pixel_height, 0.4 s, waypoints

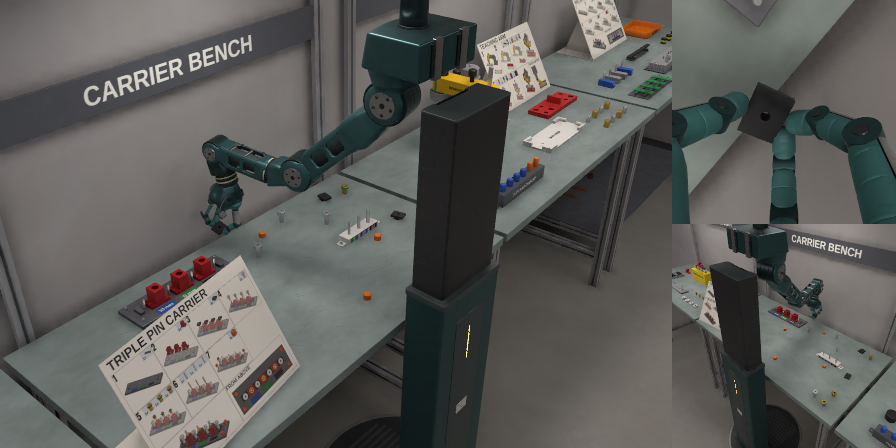R -358 1085 1803, -37 91 20, -79 -42 44, 21, tips 0 -39 153, 9 5 149, -7 4 152. Base. Camera 1174, -1 52 85, 100 1 0

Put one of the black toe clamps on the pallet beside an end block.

R215226090512413476485t500506498i499500500m506497496 B500500500
